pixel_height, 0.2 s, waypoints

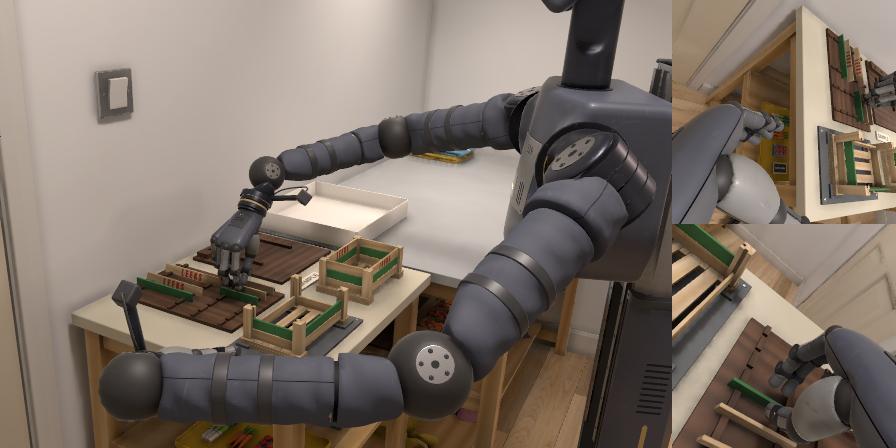R -165 560 1207, -3 100 -6, -48 -6 -88, 12, tips 15 33 124, 24 61 125, 7 60 125, -10 40 66, -21 39 59. L -163 497 811, 59 26 77, 77 -49 -42, 96, tips 15 12 123, 21 -106 124, 4 -106 125, -13 -107 122, -28 -104 102. Camera 609, 1 34 94, 100 -4 0

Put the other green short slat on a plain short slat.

R238280050500500500501t500500500i500500500m500500500r500501500l500500500 L200359112
